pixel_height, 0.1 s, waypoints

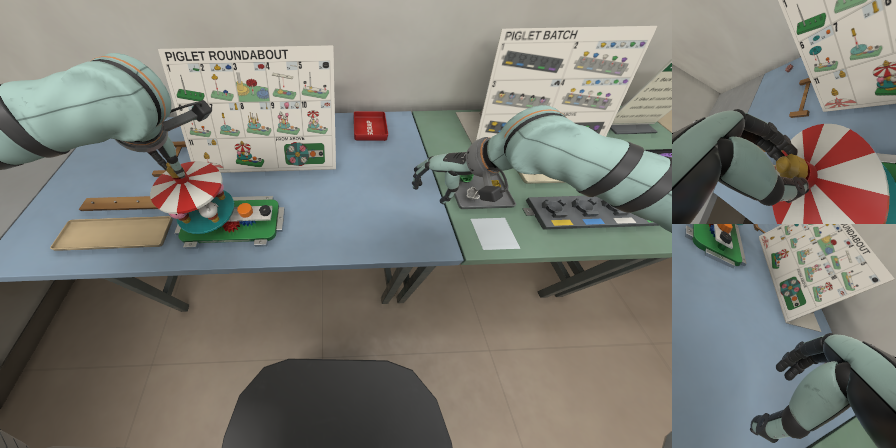R 203 396 340, 0 100 -1, -70 0 71, 51, tips 13 8 105, 20 71 105, 5 71 106. L -311 326 339, 0 100 1, 78 1 -63, 23, tips 12 -22 105, 20 -57 106, 5 -58 106. Base. Head 1 46. Camera 517, 0 84 54, 100 0 0

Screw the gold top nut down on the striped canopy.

R430190122500499501501t499500500i500500500m500500500 L173167192499533500482t501490497i499505498m500504498 B500500500 E501497
